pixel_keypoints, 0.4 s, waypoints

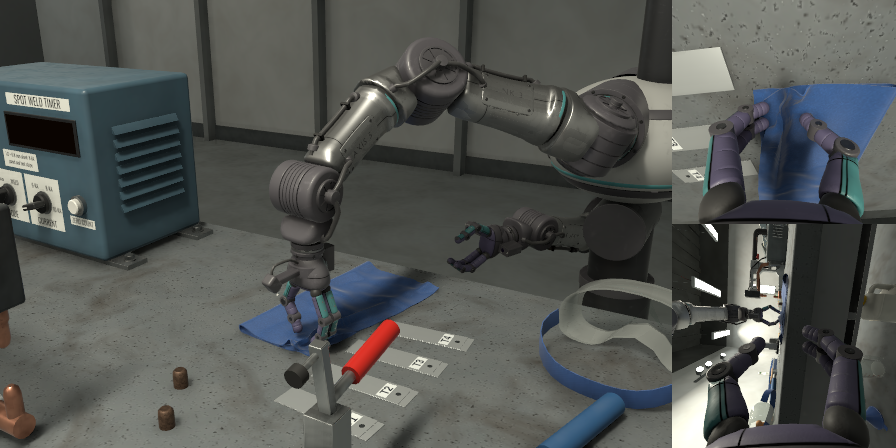R 191 42 1100, -83 20 -52, -8 88 47, 30, tips 0 -21 96, 8 20 97, -8 20 96. L -32 125 829, 0 94 34, -74 -23 64, 25, tips 0 19 96, 8 -17 96, -8 -17 96. Camera 1272, -2 -94 -33

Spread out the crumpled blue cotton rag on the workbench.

R674514499624515498618560500t500500500i500500500m500500500 L475493490462628493492647489t500501500i500499500m500499500
